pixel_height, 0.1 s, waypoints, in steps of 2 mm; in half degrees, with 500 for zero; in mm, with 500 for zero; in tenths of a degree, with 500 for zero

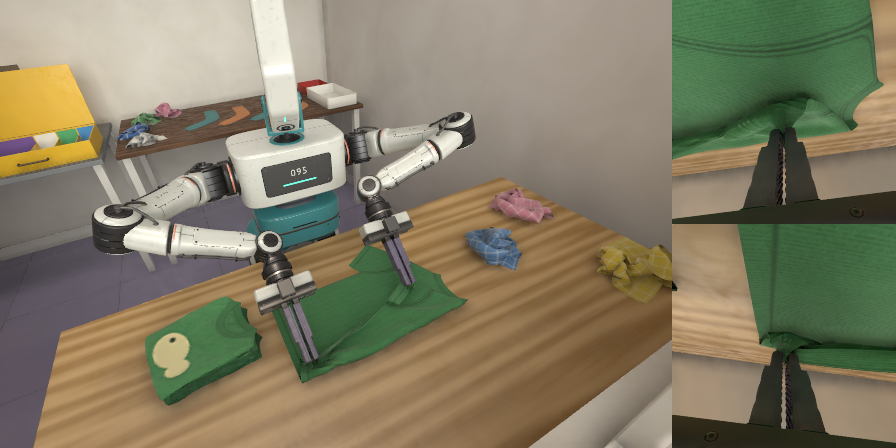R -89 611 387, 39 50 -78, 90 0 45, 5. L 145 603 579, 32 62 -72, 91 0 41, 4. Base. Camera 1450, -3 59 81, 100 6 0

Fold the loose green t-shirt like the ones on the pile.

R311358424501500500502 L414277437501500501502 B500500500
